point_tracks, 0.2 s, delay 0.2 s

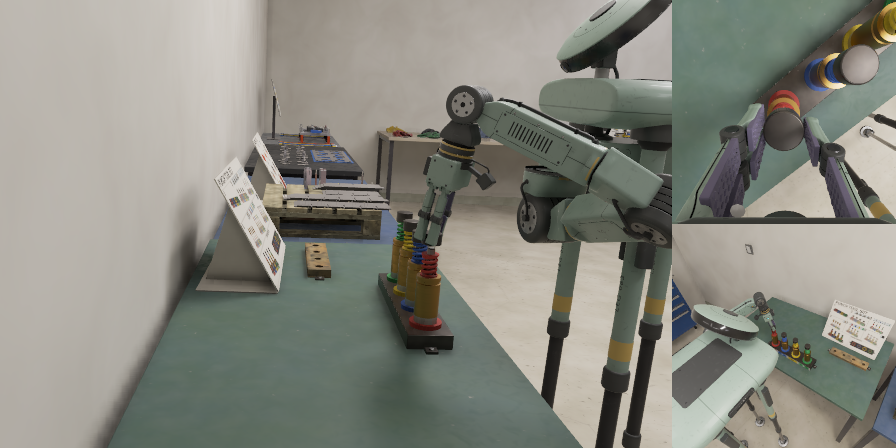R 186 13 1184, -21 92 33, 59 -15 80, 37. Base. Camera 485, 5 -97 -22
0: (449.7, 170.3, 1.144)
1: (425.4, 232.2, 1.161)
2: (439.1, 227.5, 1.206)
base: (0.000, 0.000, 0.000)

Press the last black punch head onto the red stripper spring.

0: (449.5, 171.5, 1.144)
1: (426.4, 233.0, 1.165)
2: (437.8, 229.0, 1.203)
